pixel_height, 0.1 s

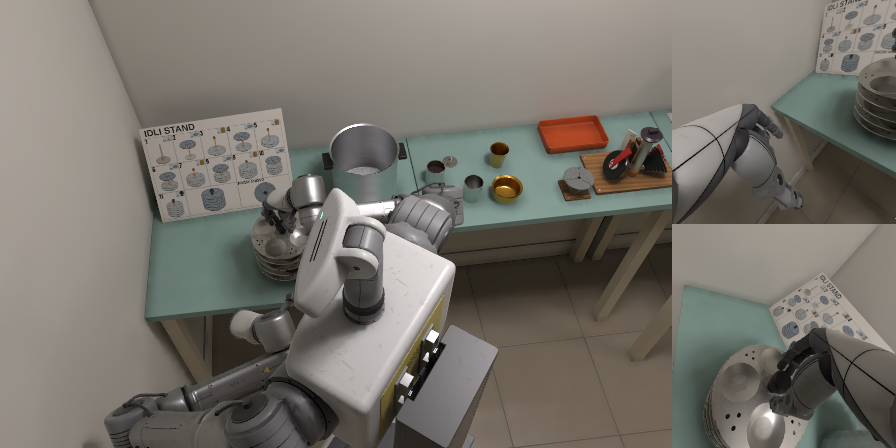R -214 1388 1007, 1 100 0, -80 1 60, 41, tips 14 22 134, 26 79 136, 7 78 135, -11 45 63. L -264 1418 711, 9 97 25, 94 0 -34, 61, tips 10 1 134, 16 -103 136, 7 -47 80, -11 -44 71. Base. Camera 1564, -4 81 59, 100 5 0

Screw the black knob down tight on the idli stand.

R281224176499447501501t500500500i501501500m500501500r500498507 L256327145t500500500i500500500m500500500r500500500 B500500500
